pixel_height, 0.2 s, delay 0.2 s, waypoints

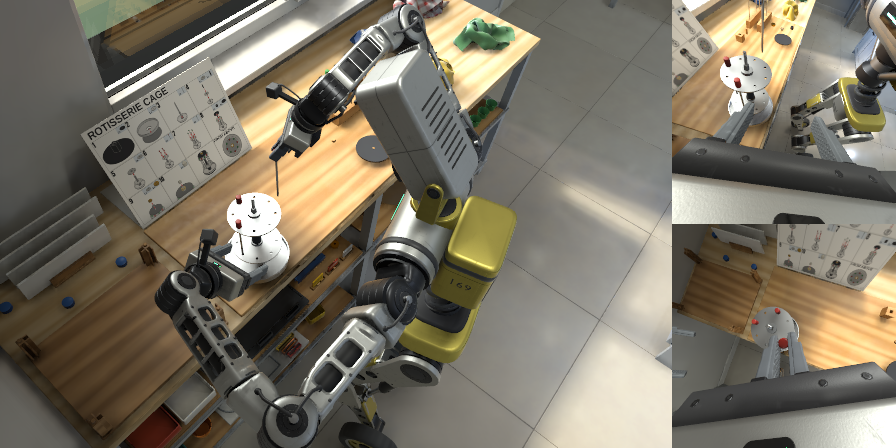R -70 883 817, -49 87 7, 14 -1 99, 12. L -123 964 591, 43 57 69, 85 0 -53, 80. Base. Camera 1276, 5 81 58, 100 -7 0

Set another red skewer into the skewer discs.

R267177386499485501488 L243259312500500500500 B500500500
